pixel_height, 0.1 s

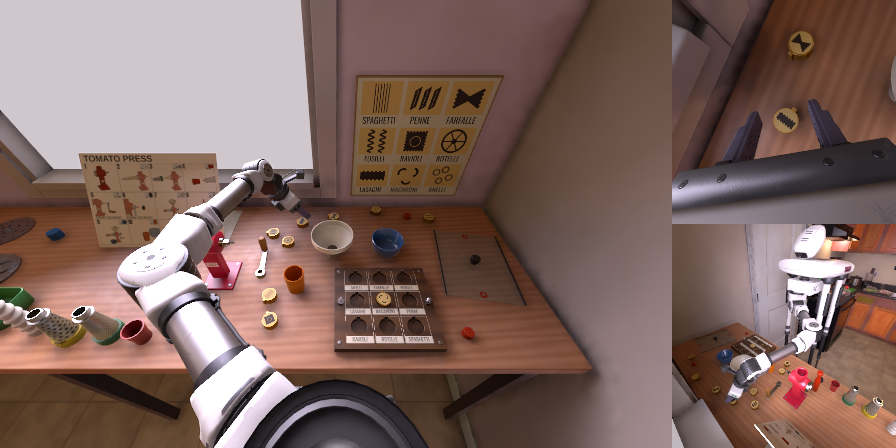R -119 538 646, 42 85 30, 59 -1 -81, 57. Base. Head 0 43. Camera 609, 0 68 73, 100 0 0

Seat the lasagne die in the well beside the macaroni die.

R301215045499513502500 E499499
